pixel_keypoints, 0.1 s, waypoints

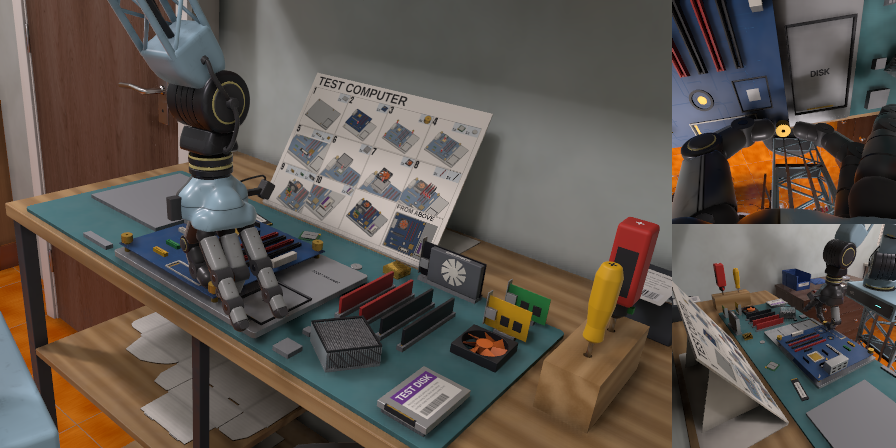R -176 96 952, -3 94 34, 62 29 -73, 22, tips 0 -24 158, 30 123 159, 0 22 160, -30 123 158. Base. Camera 514, 8 -92 -39

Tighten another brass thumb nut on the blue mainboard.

R377482500372589503388607499t500501500i500502499m500500500r500502499 B500500500
